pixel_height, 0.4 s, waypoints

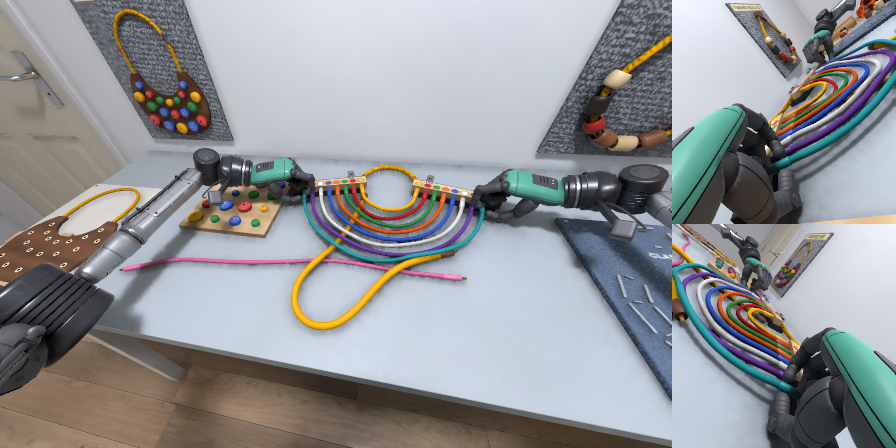R 292 360 395, -49 83 27, -75 -56 36, 5, tips 17 33 107, 18 61 108, 6 44 70, -10 41 63, -21 39 57. L -90 359 469, 56 82 9, -82 57 -11, 5, tips 18 -33 106, 18 -61 107, 6 -44 70, -10 -41 63, -21 -39 57. Base. Head 10 27. Camera 376, -4 69 72, 100 5 0

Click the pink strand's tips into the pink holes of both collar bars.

R478210019500501500502t500499500i499502500m500499505r500500503l500500502 L306196020500500500502t500501500i499498500m500500503r500500503l500500502 B499500500 E500500
